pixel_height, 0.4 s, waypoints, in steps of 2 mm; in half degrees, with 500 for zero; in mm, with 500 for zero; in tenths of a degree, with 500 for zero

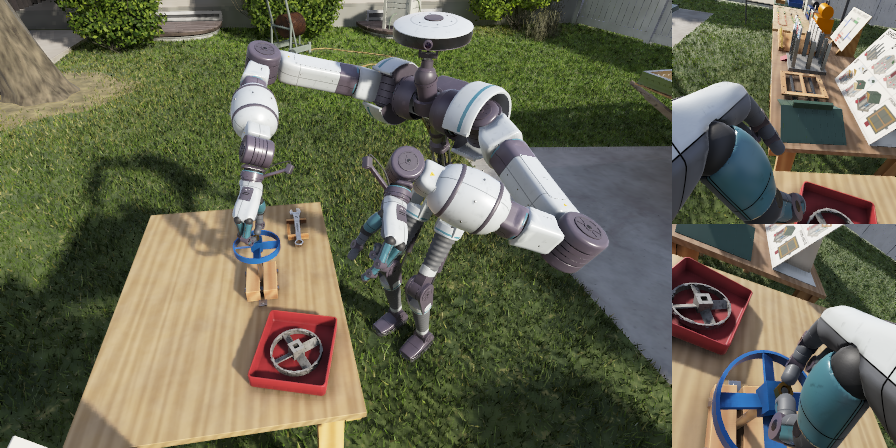R -234 724 911, 0 100 0, -30 0 -95, 4, tips 24 40 132, 27 73 136, 9 56 79. L 61 611 679, -59 77 -23, -37 -1 93, 34, tips 22 -21 153, 21 -95 154, 9 -54 93. Base. Camera 1786, 0 59 81, 100 -1 0

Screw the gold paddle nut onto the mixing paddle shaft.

R254238530500573501496t501509497i502490495m500500500 L360263588500501500501t500500500i500500500m500500500 B500500500
